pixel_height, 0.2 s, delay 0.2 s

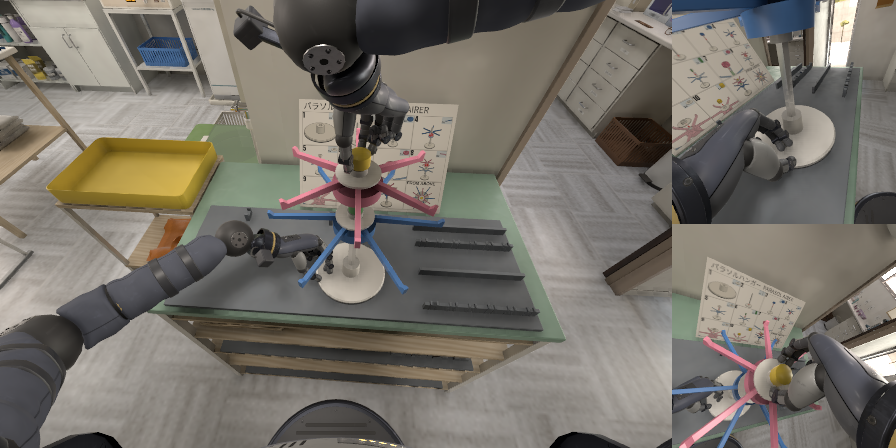R 34 258 345, 0 100 1, 54 0 84, 40, tips 15 19 124, 24 74 125, 6 75 125, -10 40 65, -22 40 59. L -31 588 331, 45 85 -28, -74 18 -65, 14, tips 16 -30 124, 23 -59 125, 6 -59 124, -10 -41 61, -22 -40 55. Base. Head 0 51. Camera 629, 0 78 63, 100 0 0

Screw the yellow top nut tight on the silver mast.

R358153370500397499501t500500501i500500500m500500500r500500500l500500500 L322272036500500500486t500494498i500500499m500501500r500500500l500501500 B500500500
